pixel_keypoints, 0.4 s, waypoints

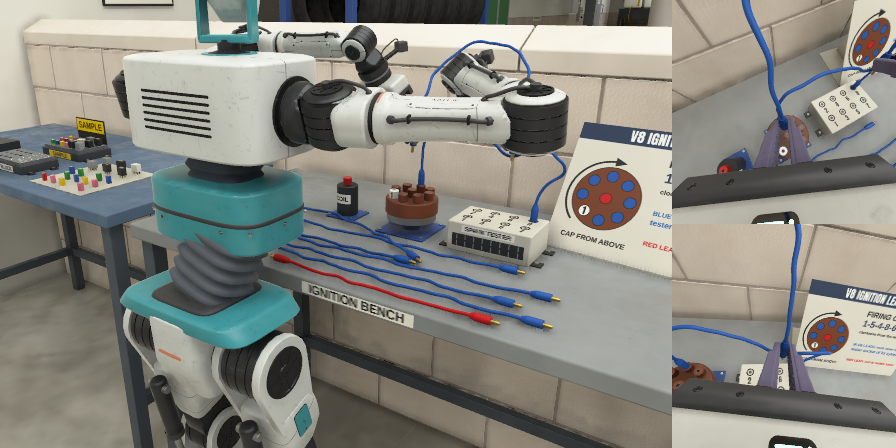R 379 -172 1276, 57 40 71, 70 21 -68, 14. L 177 -204 1400, 49 70 52, 54 22 -81, 15. Base. Camera 521, -1 -94 -34

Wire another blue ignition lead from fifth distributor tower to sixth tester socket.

R652416524672442521680445529 L565358503592408515587406506 B500500500
